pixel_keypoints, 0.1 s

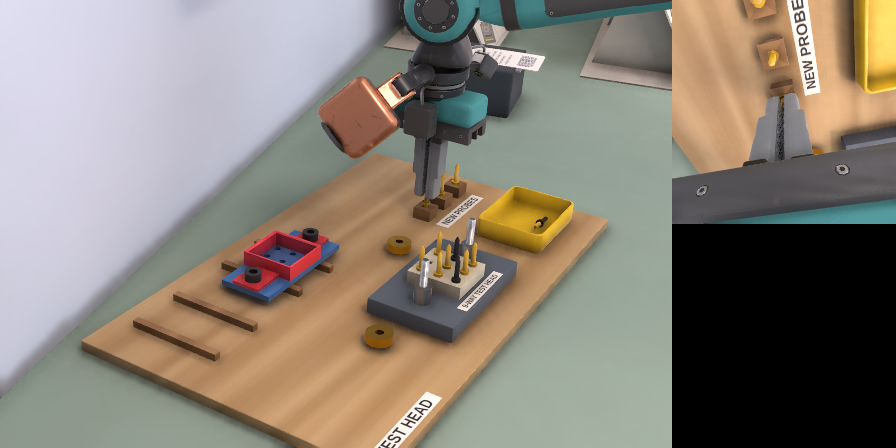R 109 -45 1227, -4 89 46, 85 28 -46, 3. Camera 575, 5 -89 -46

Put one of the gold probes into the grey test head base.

R603242477586388477601393478
